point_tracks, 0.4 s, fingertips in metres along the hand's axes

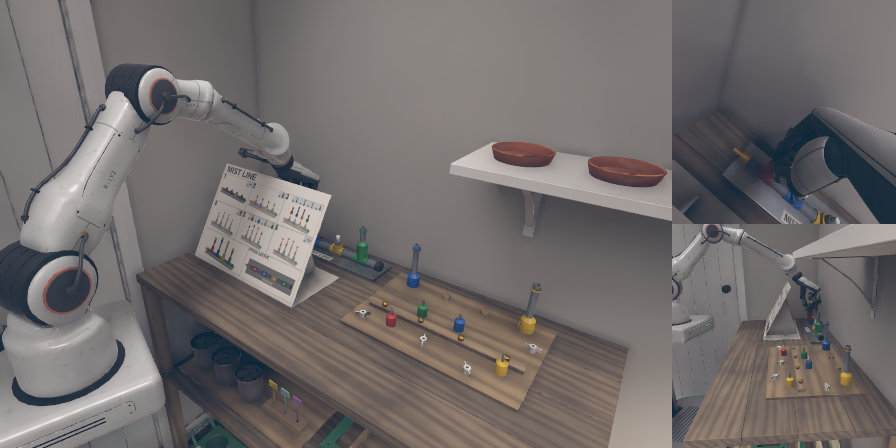R -136 -42 1360, -3 91 42, 50 -35 79, 5, tips 20 52 176, 34 79 178, 9 78 177, -14 58 83, -30 58 75. Base. Camera 639, 2 -91 -41
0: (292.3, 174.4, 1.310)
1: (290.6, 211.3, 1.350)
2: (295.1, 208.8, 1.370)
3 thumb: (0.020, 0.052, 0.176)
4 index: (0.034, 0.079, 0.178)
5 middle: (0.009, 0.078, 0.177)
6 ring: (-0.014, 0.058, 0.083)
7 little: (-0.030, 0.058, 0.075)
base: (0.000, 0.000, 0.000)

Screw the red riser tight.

0: (291.8, 174.4, 1.311)
1: (290.1, 210.8, 1.355)
2: (295.2, 209.3, 1.366)
3 thumb: (0.023, 0.065, 0.172)
4 index: (0.032, 0.072, 0.176)
5 middle: (0.008, 0.072, 0.175)
6 ring: (-0.015, 0.060, 0.080)
7 little: (-0.030, 0.058, 0.073)
